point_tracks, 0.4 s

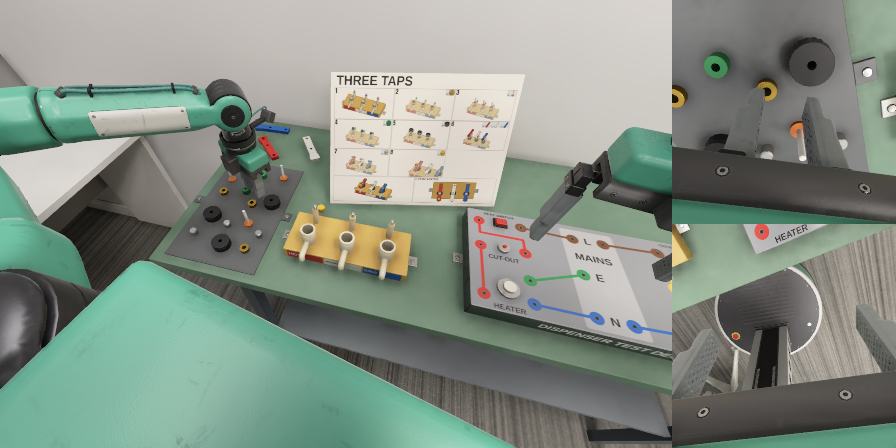R 286 25 304, 0 61 79, 90 34 -26, 110. L -195 -87 675, 0 62 79, 74 53 -42, 31. Base. Head 25 52. Camera 543, 0 -61 -79
0: (720.0, 157.0, 0.209)
1: (534.4, 225.5, 0.321)
2: (673.5, 268.7, 0.287)
10: (240.3, 145.1, 0.581)
11: (260.4, 192.0, 0.664)
12: (247.2, 181.8, 0.686)
base: (0.000, 0.000, 0.000)
head: (0.441, 0.908)

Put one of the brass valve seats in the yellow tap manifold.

0: (720.1, 157.2, 0.209)
1: (534.5, 225.5, 0.321)
2: (673.4, 268.7, 0.287)
10: (234.5, 152.7, 0.598)
11: (254.6, 197.7, 0.681)
12: (242.3, 187.2, 0.703)
